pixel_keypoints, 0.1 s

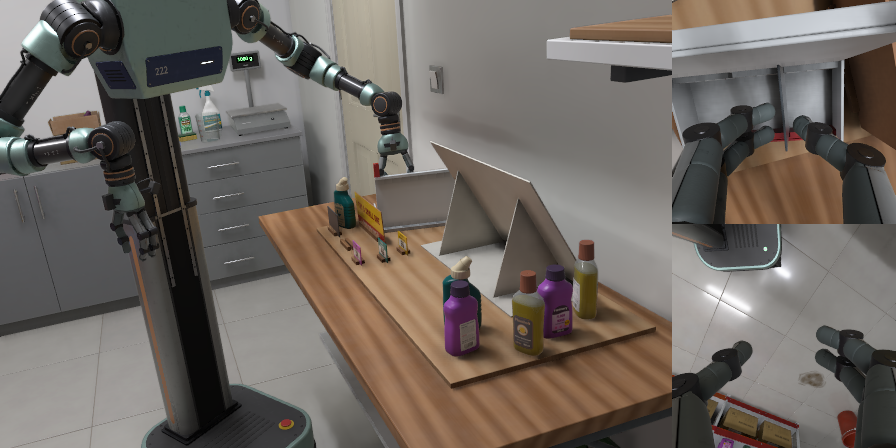R -424 53 1328, 10 94 33, 78 13 -61, 57, tips 0 -37 145, 12 36 146, -12 36 146. L 185 -122 1860, 16 97 16, -98 14 14, 16, tips 0 17 146, 12 -16 146, -12 -16 146. Base. Camera 667, -10 -94 -34

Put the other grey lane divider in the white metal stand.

R289456500290532501313541498t500500500i500501500m500501500 L555368495553428503567426496t500500500i500500500m500500500 B500500500
